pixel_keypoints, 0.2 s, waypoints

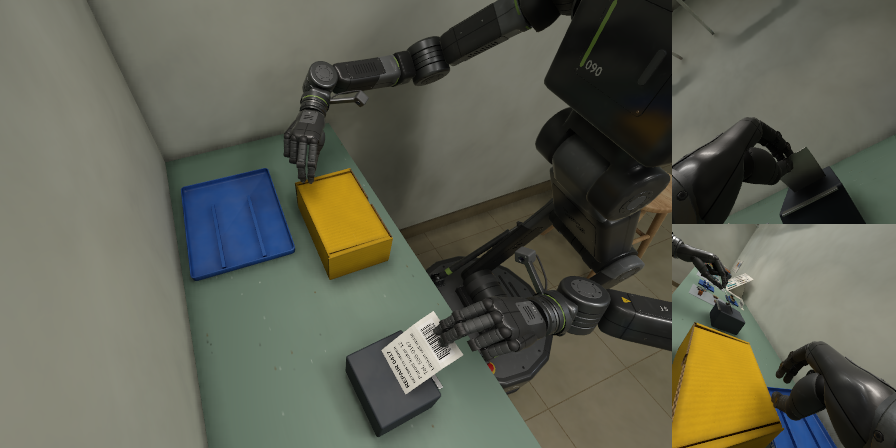R -59 -107 788, -10 94 33, -16 31 -94, 20, tips 15 29 124, 23 64 125, 6 64 125, -10 40 66, -22 39 60. L 167 169 545, -84 47 26, 46 38 80, 0, tips 15 -43 124, 24 -54 125, 6 -54 125, -10 -43 56, -22 -42 51. Base. Camera 676, 0 -63 -77

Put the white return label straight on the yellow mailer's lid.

R477342501474424504470429497t500500500i500500500m500500500r500500500l500500500 L678585467599631486596627487t502488496i498506498m499507496r500499500l501501500 B500500500
